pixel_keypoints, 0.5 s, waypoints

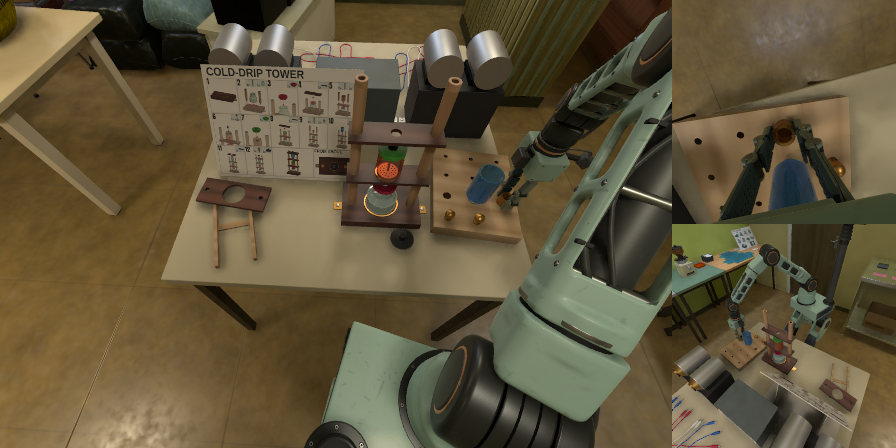R 450 -70 783, 1 51 86, -5 86 -51, 33. Base. Camera 695, 0 -51 -86

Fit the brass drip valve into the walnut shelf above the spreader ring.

R709380415678424425682445429 B500500500
